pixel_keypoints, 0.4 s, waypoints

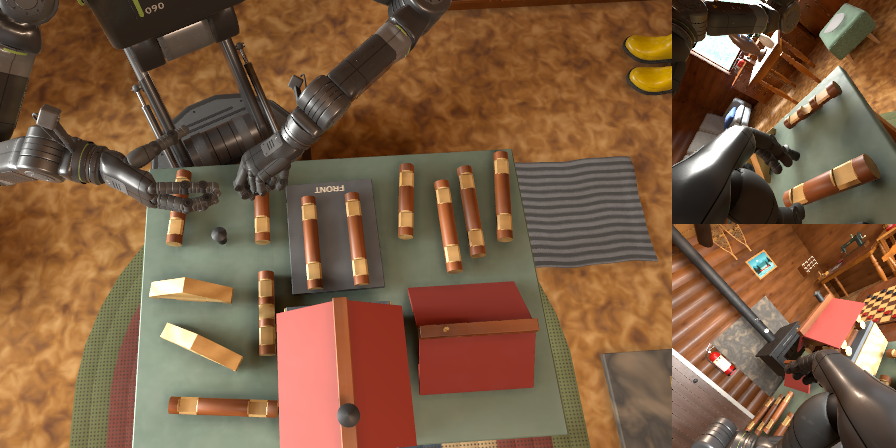R -215 -98 861, 87 -36 34, 48 81 -35, 96, tips 15 -12 123, 21 106 124, 4 106 125, -13 107 122, -28 104 102. L -137 -69 1077, -7 64 76, 94 -21 27, 42, tips 15 -18 124, 24 -75 126, 6 -75 125, -10 -40 66, -22 -39 60. Base. Camera 1850, 0 -36 -93

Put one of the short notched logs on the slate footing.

R283443500346362500375448500 L423382530442449525408449533t500501500i500500500m500500500r500500500l500500500 B500500500
